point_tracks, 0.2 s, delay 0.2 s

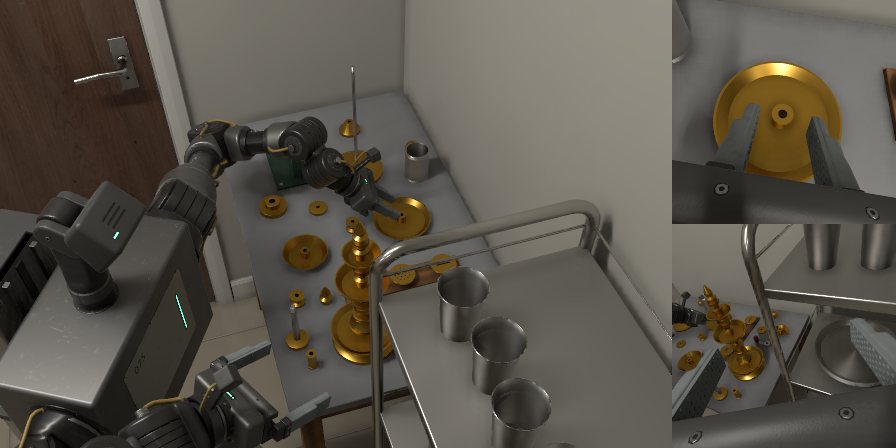R -61 204 1039, 70 -26 66, 69 48 -54, 110. L 130 -41 1781, 75 38 55, 12 73 -67, 42. Base. Camera 2112, -5 -67 -74
0: (218.2, 412.5, 0.959)
1: (259.1, 347.3, 1.074)
2: (322.8, 403.9, 1.003)
10: (353.2, 184.3, 1.715)
11: (393.7, 215.1, 1.761)
12: (389.0, 195.7, 1.802)
base: (0.000, 0.000, 0.000)

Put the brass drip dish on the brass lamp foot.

0: (218.1, 412.6, 0.959)
1: (259.0, 347.3, 1.074)
2: (322.8, 403.9, 1.003)
10: (357.9, 188.9, 1.727)
11: (398.0, 219.5, 1.772)
12: (393.3, 200.1, 1.814)
